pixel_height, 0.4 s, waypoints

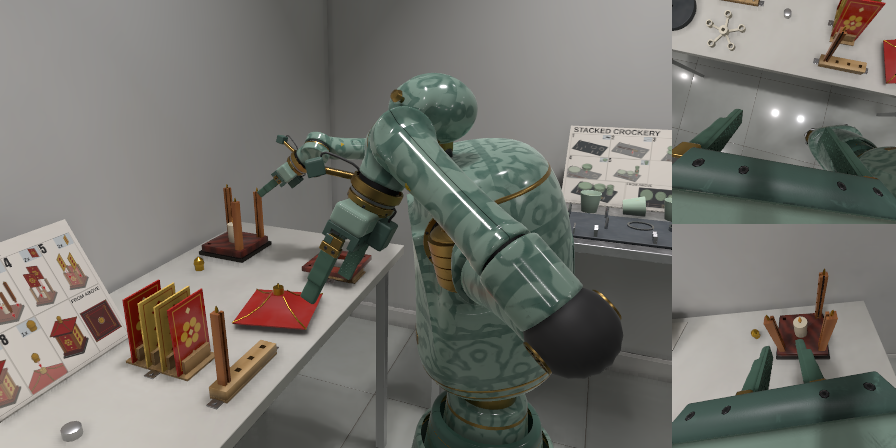R -215 432 1523, -76 62 21, 26 -1 97, 33. L -15 321 675, -43 90 4, 40 16 90, 110. Base. Camera 649, -1 33 94, 100 2 0

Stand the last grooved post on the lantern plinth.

R255208211500457495500 L330279329 B500500500
